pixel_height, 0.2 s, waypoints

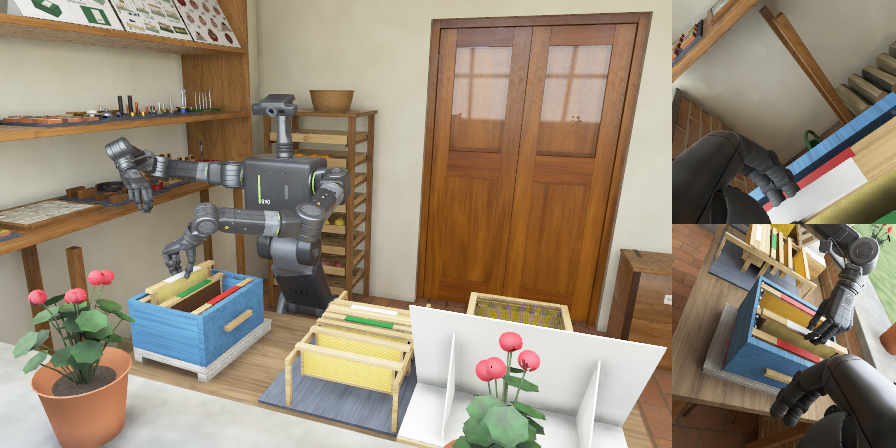R -665 414 1626, 0 100 0, 74 0 -67, 28, tips 15 25 124, 23 67 126, 7 68 125, -10 40 66, -21 39 59. L -459 546 1356, -6 100 3, 91 6 -40, 16, tips 15 -30 124, 24 -61 125, 7 -62 125, -10 -43 56, -22 -42 51. Base. Camera 785, 0 27 96, 100 -1 0

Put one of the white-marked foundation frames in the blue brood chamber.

R143207371500499500501t500500500i500499500m500500500r500500500l499500499 L181276227500500499486t504472489i497514495m499513494r501501500l500500500 B500500500
